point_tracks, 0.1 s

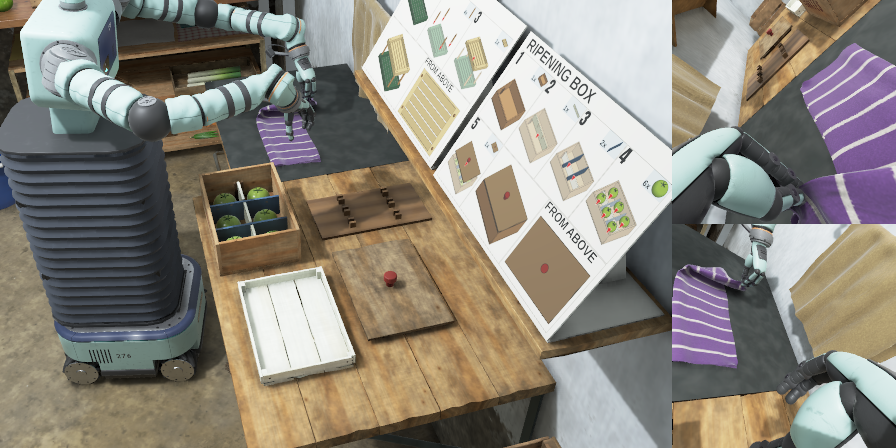R -93 -231 1788, 0 77 64, 56 -53 64, 48, tips 12 9 104, 18 70 105, 4 70 105. L -87 -386 2178, 3 77 64, -55 -53 65, 0, tips 14 -34 104, 18 -42 105, 3 -37 105. Base. Camera 1149, 0 -78 -63
0: (296.1, 86.8, 1.712)
1: (289.5, 136.2, 1.766)
2: (305.7, 123.9, 1.810)
3: (0.012, 0.009, 0.104)
4: (0.018, 0.070, 0.105)
5: (0.004, 0.070, 0.105)
10: (304.0, 59.1, 2.101)
11: (304.4, 93.9, 2.184)
12: (307.9, 96.6, 2.171)
13: (0.014, -0.034, 0.104)
14: (0.018, -0.042, 0.105)
15: (0.003, -0.037, 0.105)
base: (0.000, 0.000, 0.000)

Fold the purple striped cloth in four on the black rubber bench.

0: (295.9, 86.8, 1.711)
1: (289.2, 136.1, 1.766)
2: (305.5, 123.9, 1.810)
3: (0.013, 0.009, 0.104)
4: (0.017, 0.070, 0.105)
10: (306.8, 67.9, 2.068)
11: (308.8, 102.6, 2.153)
12: (311.3, 105.7, 2.138)
13: (0.019, -0.072, 0.079)
14: (0.014, -0.015, 0.089)
15: (0.005, -0.024, 0.096)
